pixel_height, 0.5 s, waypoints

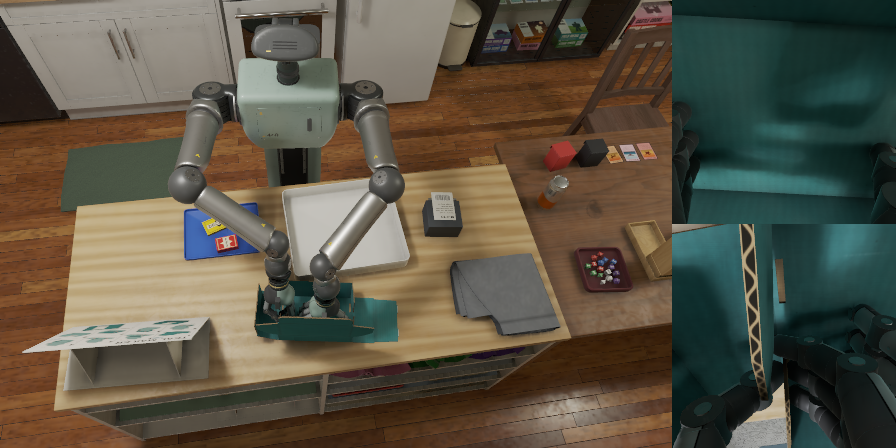R -108 1544 535, 0 92 -38, 100 -1 -1, 0, tips 0 -7 144, 23 0 144, 0 8 147, -23 7 146. L 27 1566 537, -2 100 -9, 100 1 -5, 126, tips 0 77 145, 23 -76 146, 0 -73 146, -23 -74 146. Base. Camera 1584, 4 87 49, 100 -4 0

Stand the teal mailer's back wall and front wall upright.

R279318032501501500500t500514492i500499499m500489495r500491496 L324316046500499498495t500495501i500509501m500505500r500507500 B500500500
